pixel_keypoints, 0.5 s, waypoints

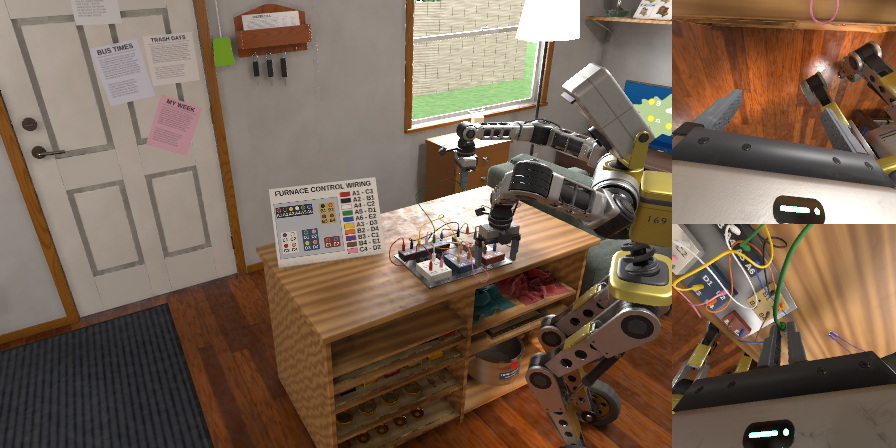R 487 -151 1891, 6 89 46, -9 -45 89, 11. L 498 111 1544, 5 89 45, 97 -15 21, 110. Base. Camera 990, -5 -89 -45

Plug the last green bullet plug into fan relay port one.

R634426426619470437619466431 L661500500 B500500500
